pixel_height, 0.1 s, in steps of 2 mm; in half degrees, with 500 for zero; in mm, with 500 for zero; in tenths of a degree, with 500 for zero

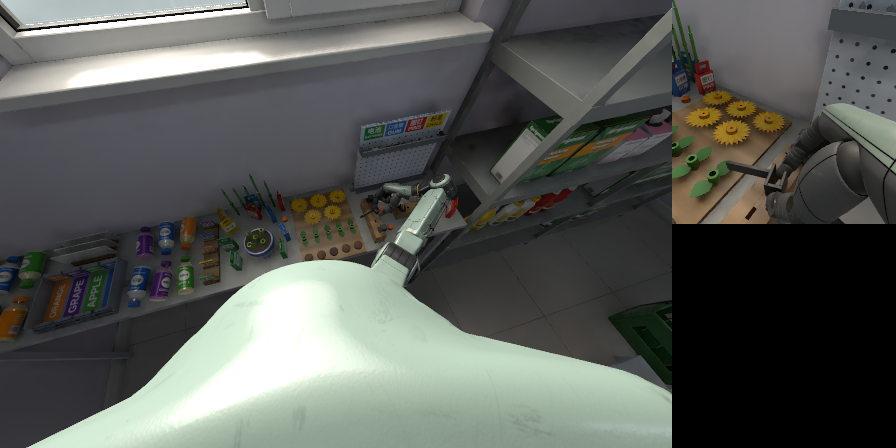R 177 767 515, -43 87 -24, -50 -1 86, 8, tips 20 38 148, 21 76 150, 9 54 76, -14 52 68. Base. Camera 1679, 0 87 50, 100 0 0

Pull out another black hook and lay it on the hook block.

R377210450498501500492t501506499i501494499m500500500r500500500 B500500500
